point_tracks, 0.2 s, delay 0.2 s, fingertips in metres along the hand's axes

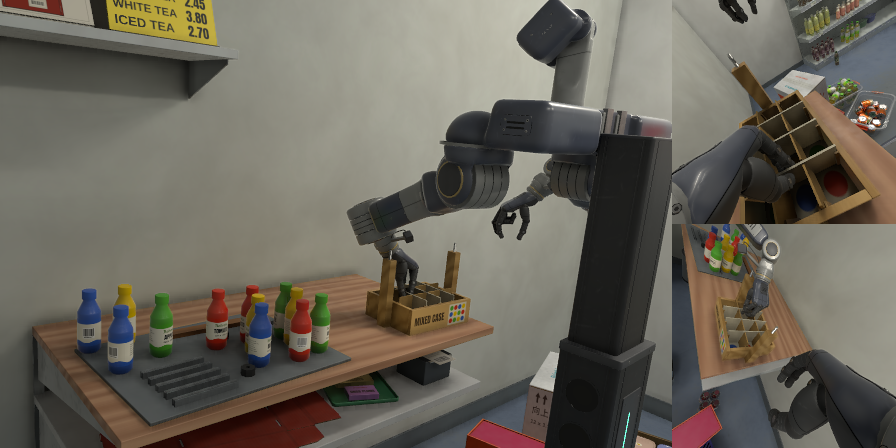R 533 33 1738, -8 98 19, -98 -11 15, 38, tips 15 21 124, 24 73 125, 7 73 125, -9 40 66, -21 39 60. L 199 200 1622, -2 100 2, -77 0 -64, 2, tips 15 -37 124, 24 -53 126, 7 -55 125, -10 -43 56, -22 -42 51. Base. Camera 564, 8 -98 -19
0: (514.8, 195.0, 1.716)
1: (519.1, 234.8, 1.734)
2: (499.7, 232.7, 1.743)
3 thumb: (0.015, 0.021, 0.124)
4 index: (0.024, 0.073, 0.125)
5 middle: (0.007, 0.073, 0.125)
6 ring: (-0.009, 0.040, 0.066)
7 little: (-0.021, 0.039, 0.060)
10: (405.6, 251.1, 1.620)
11: (402.1, 293.4, 1.615)
12: (407.5, 292.8, 1.629)
13 thumb: (0.015, -0.037, 0.124)
14 index: (0.024, -0.053, 0.126)
15 middle: (0.007, -0.055, 0.125)
16 ring: (-0.010, -0.043, 0.056)
17 little: (-0.022, -0.042, 0.051)
base: (0.000, 0.000, 0.000)

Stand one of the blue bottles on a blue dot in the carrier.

0: (514.9, 194.9, 1.716)
1: (519.2, 234.7, 1.734)
2: (499.7, 232.7, 1.742)
3 thumb: (0.015, 0.020, 0.124)
6 ring: (-0.010, 0.040, 0.065)
7 little: (-0.021, 0.039, 0.059)
10: (407.0, 235.2, 1.611)
11: (398.8, 278.1, 1.594)
12: (413.5, 276.8, 1.632)
13 thumb: (0.015, -0.020, 0.124)
14 index: (0.024, -0.075, 0.125)
15 middle: (0.007, -0.074, 0.125)
16 ring: (-0.010, -0.041, 0.061)
17 little: (-0.021, -0.039, 0.055)
